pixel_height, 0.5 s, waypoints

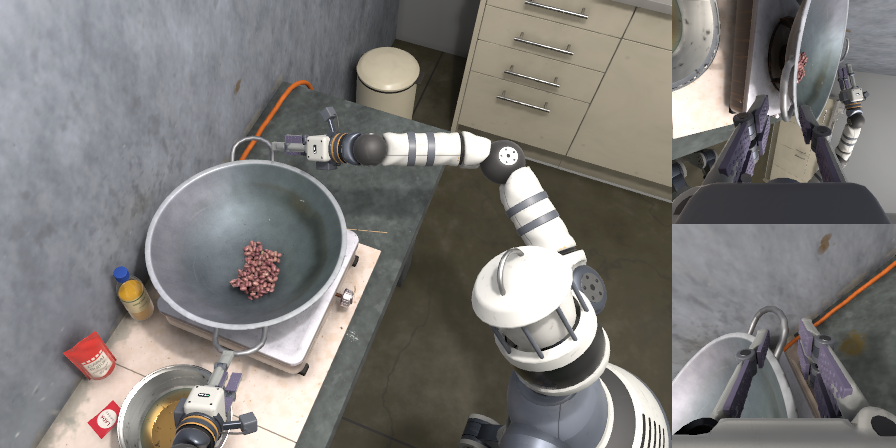R -111 1061 927, -79 44 42, 61 55 57, 34. L -189 1052 398, 12 53 84, 2 -85 53, 35. Camera 1304, 0 83 56, 100 0 0

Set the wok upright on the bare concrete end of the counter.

R270144223500500500500 L233353228500500500500
